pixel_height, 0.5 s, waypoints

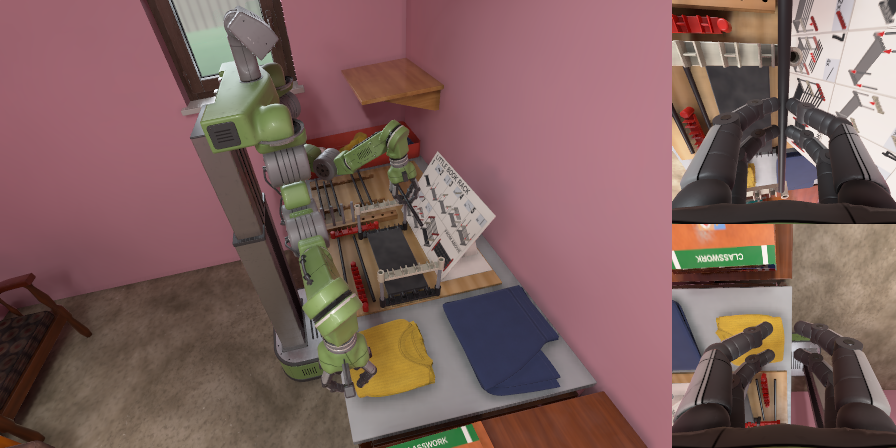R -63 680 293, 0 100 0, -98 0 -17, 23, tips 18 -20 147, 18 19 147, -18 19 147, -18 -20 146. L 162 726 935, 16 99 -2, 97 -16 16, 5, tips 18 9 146, 18 -12 146, -18 -12 146, -18 9 146. Base. Camera 952, -9 66 75, 99 13 0

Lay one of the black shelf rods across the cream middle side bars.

R348375272500500500501t500500500i500501500m500500500r500500500 L412218217507500515495t500482491i500526486m500525487r500476487 B500500500
